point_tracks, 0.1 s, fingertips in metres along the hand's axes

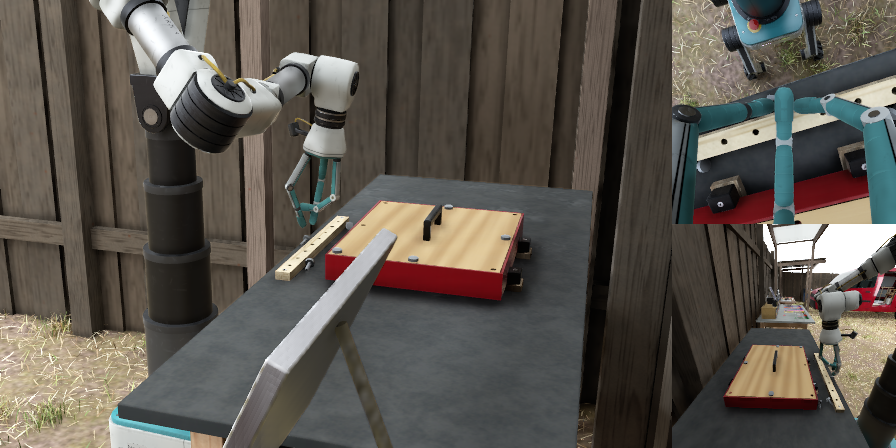R -48 -4 1609, -17 92 36, 90 0 43, 30, tips 0 -17 200, 15 9 200, 25 -15 171. Base. Camera 521, 0 -96 -30
0: (320.8, 164.4, 1.565)
1: (299.4, 220.8, 1.598)
2: (322.2, 220.8, 1.619)
3 thumb: (0.000, -0.017, 0.200)
4 index: (0.015, 0.009, 0.200)
5 middle: (0.025, -0.015, 0.171)
base: (0.000, 0.000, 0.000)

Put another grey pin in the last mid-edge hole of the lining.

0: (320.9, 164.3, 1.566)
1: (299.0, 220.8, 1.598)
2: (322.8, 220.8, 1.620)
3 thumb: (0.000, -0.017, 0.199)
5 middle: (0.028, -0.016, 0.164)
